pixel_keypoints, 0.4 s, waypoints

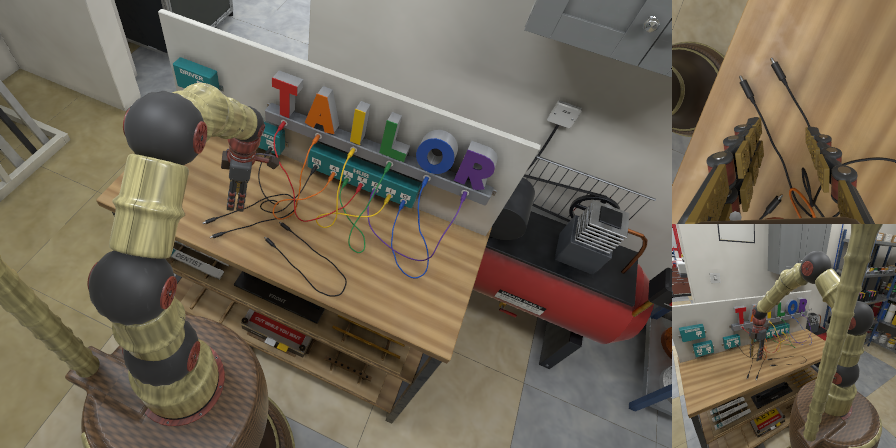R -274 -75 1307, -24 56 79, -5 -82 56, 46. Base. Camera 1164, 9 -57 -82

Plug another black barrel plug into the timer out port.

R380428530382484528374458522 B500500500
